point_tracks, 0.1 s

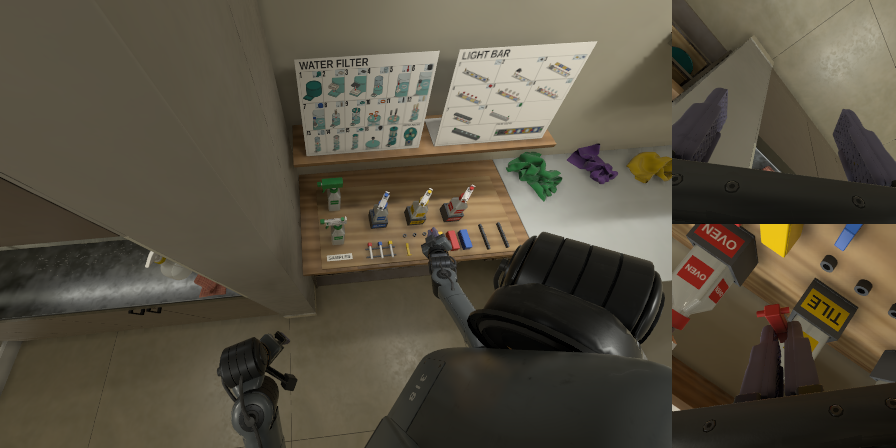R 393 34 999, 20 -53 82, -70 52 50, 9. L -173 348 651, 0 43 90, -64 69 -33, 94. Base. Head -50 65. Camera 1885, 0 -43 -90
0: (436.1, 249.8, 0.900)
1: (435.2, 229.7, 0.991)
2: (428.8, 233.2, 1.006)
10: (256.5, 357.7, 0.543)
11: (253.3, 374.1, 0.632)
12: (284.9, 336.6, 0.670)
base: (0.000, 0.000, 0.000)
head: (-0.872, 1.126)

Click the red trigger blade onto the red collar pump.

0: (434.4, 246.0, 0.887)
1: (436.3, 225.9, 0.975)
2: (433.1, 229.3, 0.987)
10: (256.4, 357.7, 0.543)
11: (253.2, 374.1, 0.632)
12: (284.8, 336.6, 0.670)
